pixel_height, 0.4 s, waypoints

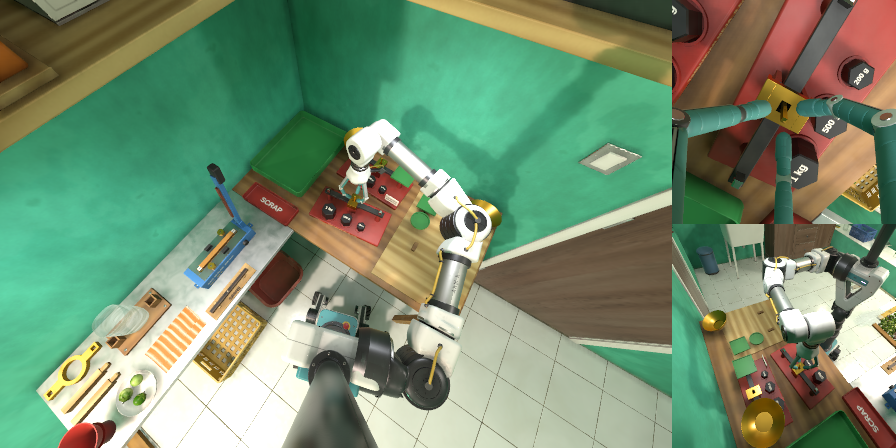R 76 802 456, 0 100 0, -45 0 -89, 28, tips 0 -20 199, 17 10 199, -18 10 199. Camera 936, 0 92 38, 100 0 0

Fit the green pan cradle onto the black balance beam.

R371194173500481500547t500475500i522513500m478513500
